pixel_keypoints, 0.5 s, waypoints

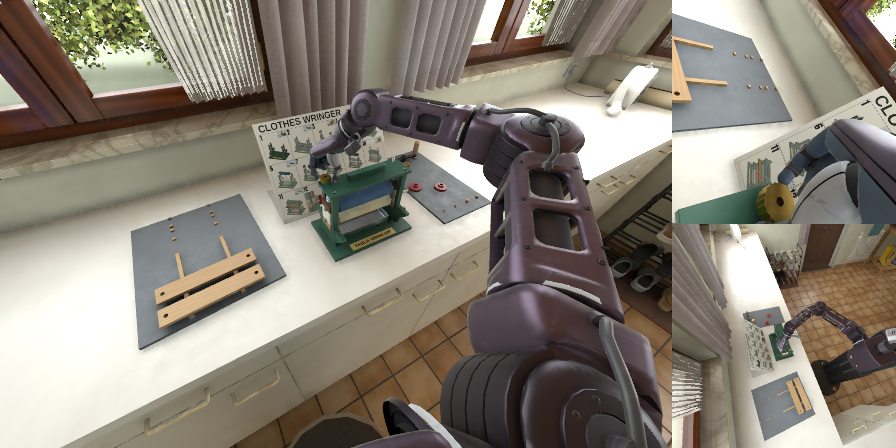R -28 -115 600, 0 69 72, -92 -28 27, 20, tips 13 16 105, 12 62 105, 5 36 62, -8 34 55, -18 33 50. Base. Head -28 46. Camera 560, 0 -69 -72

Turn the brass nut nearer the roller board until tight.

R486359502492431504482428499t500509499i501492499m500500499r500500500l500500500 B500500500
